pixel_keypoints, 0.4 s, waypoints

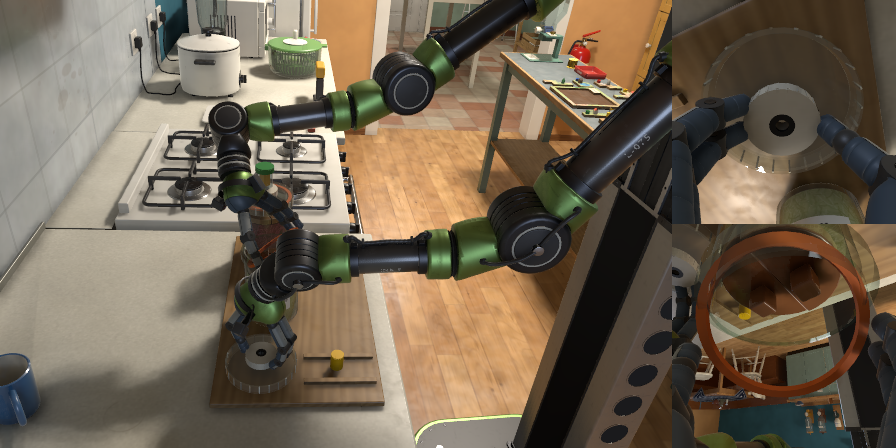R -112 34 1051, 51 82 25, 36 -47 80, 126, tips 0 -73 146, 12 72 147, -12 72 147. L -135 228 998, -6 85 52, -92 -25 31, 48, tips 0 33 145, 12 -32 146, -12 -32 146. Base. Camera 774, 6 -85 -53

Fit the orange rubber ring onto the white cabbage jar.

R405446501426549513453504490t500507500i500492500m500489500 L423610500407678501443697499t500504500i500496500m500496500 B500500500
